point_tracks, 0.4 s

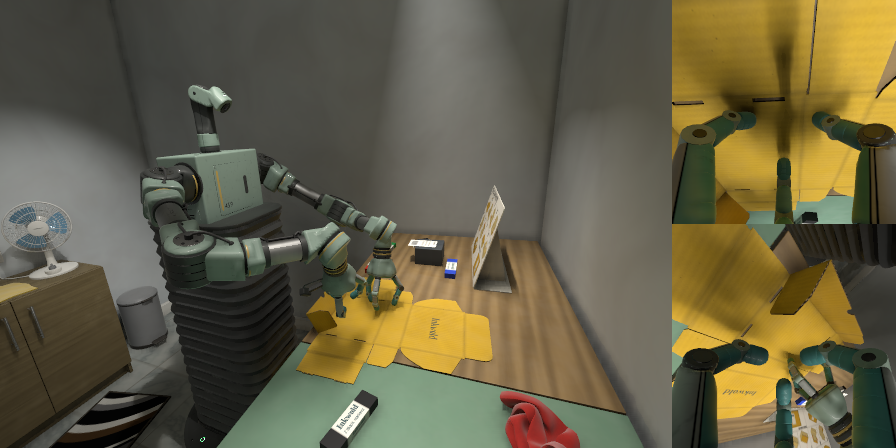R 23 213 852, 16 72 68, 9 -70 71, 38, tips 0 -27 133, 23 14 133, -23 13 133. L 146 256 1019, -1 100 10, 100 0 9, 70, tips 0 44 145, 37 -22 145, -37 -21 145. Base. Camera 561, -7 -96 -28
0: (336.6, 274.1, 0.771)
1: (342.7, 310.2, 0.832)
2: (344.2, 291.6, 0.873)
3: (0.000, -0.027, 0.133)
4: (0.023, 0.014, 0.133)
5: (-0.023, 0.013, 0.133)
10: (380.8, 265.2, 1.008)
11: (393.2, 300.9, 1.023)
12: (366.2, 301.4, 1.015)
13: (0.000, 0.044, 0.145)
14: (0.037, -0.022, 0.145)
15: (-0.037, -0.021, 0.145)
base: (0.000, 0.000, 0.000)

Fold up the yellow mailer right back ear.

0: (362.5, 297.1, 0.724)
1: (370.4, 341.4, 0.759)
2: (373.6, 322.6, 0.805)
4: (0.024, 0.014, 0.133)
5: (-0.024, 0.013, 0.133)
10: (379.8, 269.4, 1.018)
11: (394.6, 304.8, 1.034)
12: (362.6, 305.4, 1.024)
13: (0.000, 0.046, 0.147)
14: (0.059, -0.032, 0.147)
